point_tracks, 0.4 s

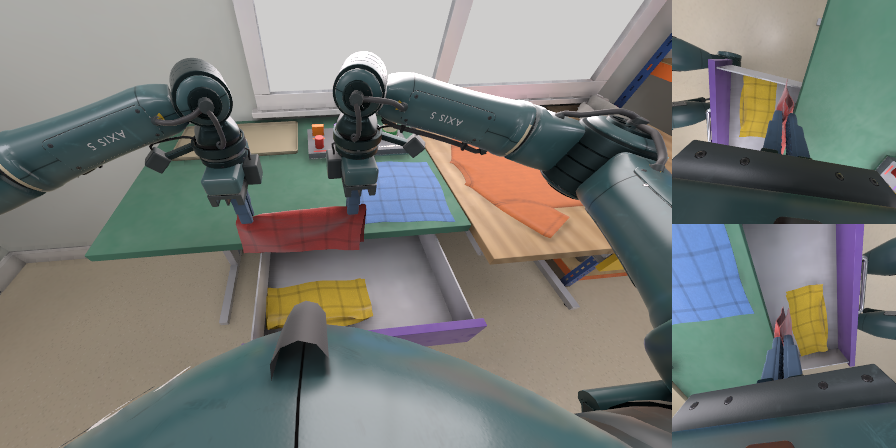R 30 -34 469, 0 66 75, 11 75 -66, 3. L -163 -18 457, -1 66 75, -11 -74 66, 7. Base. Head -6 49. Camera 1244, 0 -66 -75
0: (355.3, 147.7, 0.378)
1: (350.4, 200.5, 0.476)
2: (352.3, 209.1, 0.461)
10: (224.1, 155.8, 0.367)
11: (246.4, 207.7, 0.466)
12: (244.4, 218.4, 0.448)
base: (0.000, 0.000, 0.000)
head: (-0.100, 0.849)

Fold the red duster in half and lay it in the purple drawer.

0: (355.5, 147.7, 0.379)
1: (350.4, 200.0, 0.477)
2: (352.5, 209.7, 0.460)
10: (224.4, 155.8, 0.367)
11: (246.5, 207.7, 0.466)
12: (244.6, 218.2, 0.448)
base: (0.000, -0.061, 0.000)
